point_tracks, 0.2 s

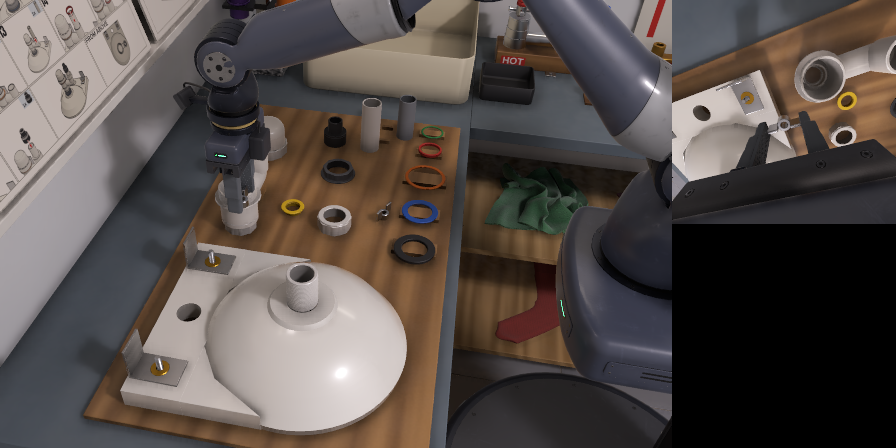R -139 -44 975, -2 76 65, 23 -63 74, 41. Base. Camera 1494, 2 -76 -65
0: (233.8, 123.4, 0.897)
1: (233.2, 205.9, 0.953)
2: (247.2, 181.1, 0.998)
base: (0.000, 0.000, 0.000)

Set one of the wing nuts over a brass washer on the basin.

0: (206.8, 131.3, 0.878)
1: (212.9, 214.1, 0.936)
2: (218.7, 190.1, 0.977)
